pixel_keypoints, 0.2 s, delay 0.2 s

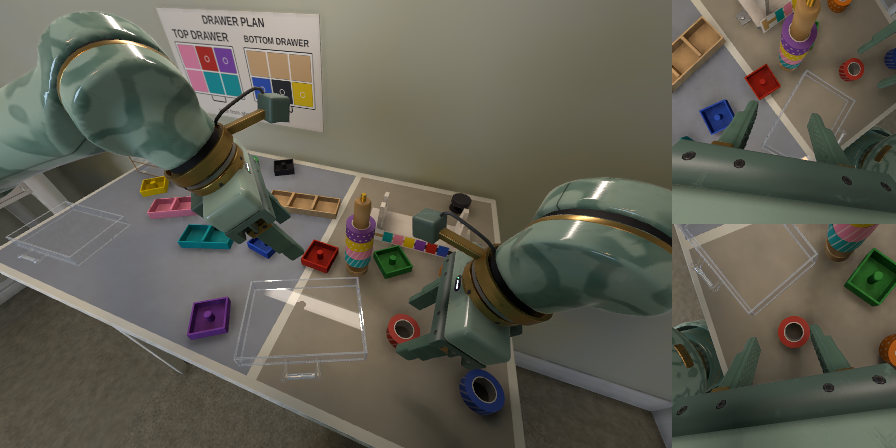R 101 130 329, -36 55 75, 41 -63 66, 61. L -67 10 345, 41 52 75, 36 66 -66, 61. Base. Head 8 45. Camera 389, 0 -71 -70

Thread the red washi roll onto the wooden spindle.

R633611632 L383421500457542500443481500 B500500500
